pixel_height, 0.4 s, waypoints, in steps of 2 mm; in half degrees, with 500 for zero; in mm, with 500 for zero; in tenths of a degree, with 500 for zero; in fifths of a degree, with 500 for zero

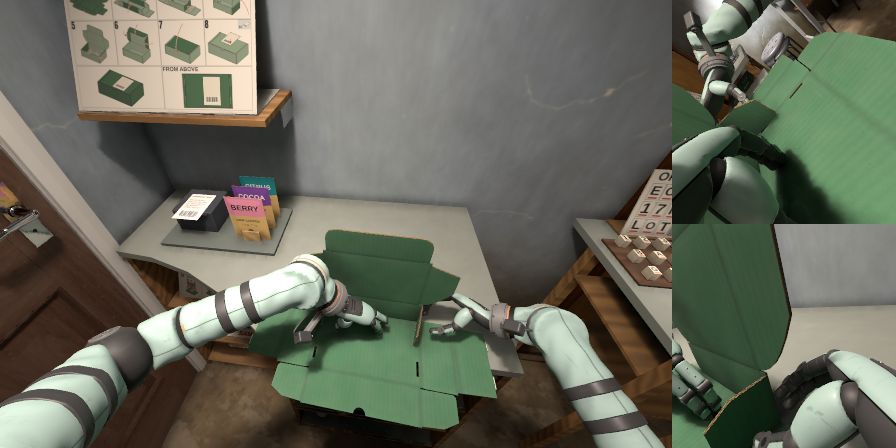R 185 532 297, -83 54 -15, -18 1 98, 33, tips 13 18 104, 17 64 104, 4 63 104. L 38 554 291, 2 99 13, -100 1 5, 76, tips 12 5 104, 17 -83 105, 4 -84 105. Base. Head 8 34. Camera 1368, -1 66 75, 100 2 0

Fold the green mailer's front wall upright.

R437324420502492477511t500494500i500503501m500505501 L357330401499500500485t504487502i501503500m499500501 B500499500
